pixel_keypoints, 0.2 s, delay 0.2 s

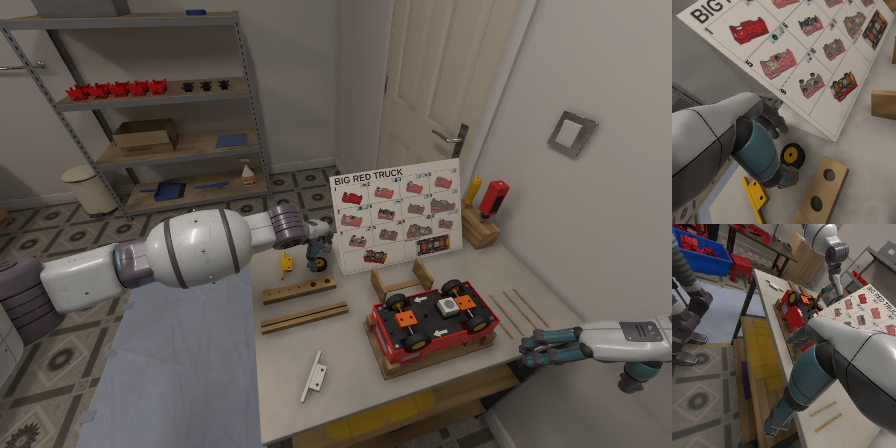R 458 280 511, 0 76 65, -93 -23 27, 119, tips 18 -19 150, 31 140 150, 6 144 153. L -53 97 826, 1 73 69, -33 65 -69, 68, tips 22 -14 153, 34 -102 155, 9 -102 155. Base. Camera 664, 0 -76 -66

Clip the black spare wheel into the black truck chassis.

R783674500t500500501i500502500 L479508508476568502487534510t500500500i500500499m501500500 B500500500
